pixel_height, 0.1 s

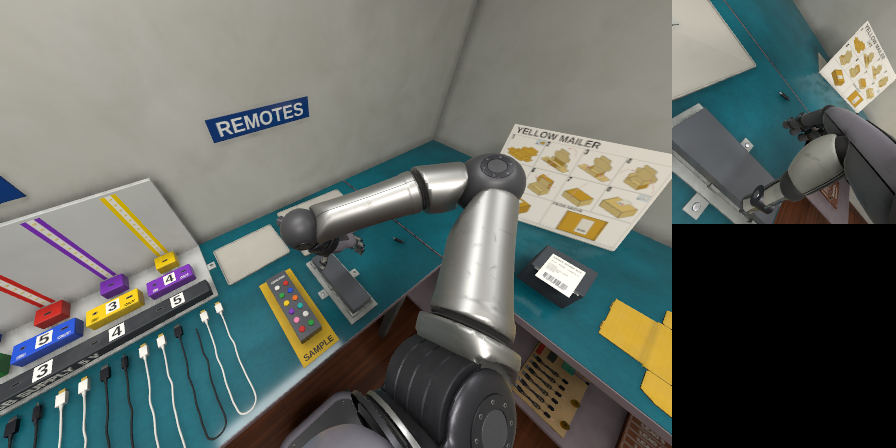R 8 458 320, -1 100 -1, 79 1 61, 81, tips 13 -11 103, 18 87 105, 3 89 105, -11 90 102. Base. Head -36 47. Camera 591, 0 73 68, 100 0 0

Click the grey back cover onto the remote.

R338253141500500500500t500500500i500502500m500500500r500500500 B500500500
